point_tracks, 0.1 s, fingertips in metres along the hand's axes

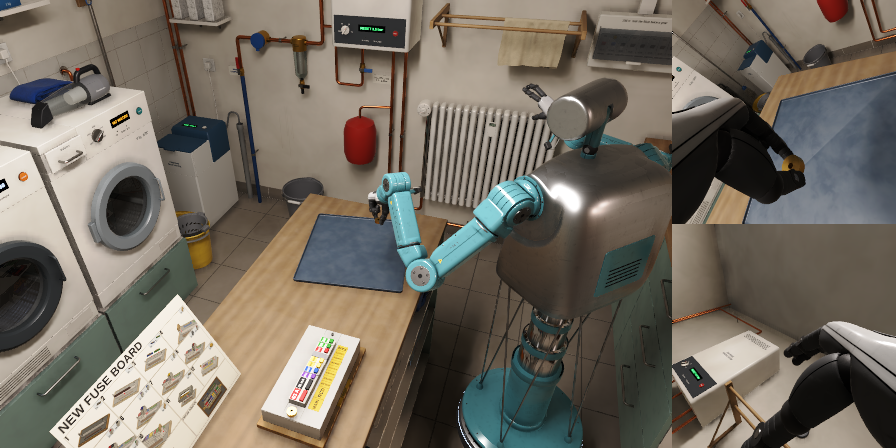R 712 -441 1815, -29 -35 89, -42 -79 -45, 96, tips 15 -12 123, 21 106 124, 4 106 125. L 142 -18 1659, 3 81 59, 51 50 -70, 5, tips 16 -31 124, 16 -62 125, 6 -40 64. Base. Camera 2014, -3 -81 -58
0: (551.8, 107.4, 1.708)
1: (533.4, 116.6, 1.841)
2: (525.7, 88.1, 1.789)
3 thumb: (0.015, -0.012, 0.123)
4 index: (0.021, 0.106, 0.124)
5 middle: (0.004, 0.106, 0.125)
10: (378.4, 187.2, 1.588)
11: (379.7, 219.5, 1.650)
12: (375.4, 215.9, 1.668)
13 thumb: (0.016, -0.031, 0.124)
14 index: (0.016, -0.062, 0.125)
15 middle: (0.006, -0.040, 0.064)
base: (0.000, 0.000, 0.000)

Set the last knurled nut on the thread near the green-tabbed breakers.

0: (551.7, 107.4, 1.708)
1: (533.4, 116.6, 1.841)
2: (525.7, 88.1, 1.789)
10: (371.2, 195.5, 1.540)
11: (372.6, 228.1, 1.603)
12: (368.6, 225.3, 1.617)
13 thumb: (0.021, -0.072, 0.102)
14 index: (0.024, -0.022, 0.102)
15 middle: (0.006, -0.040, 0.065)
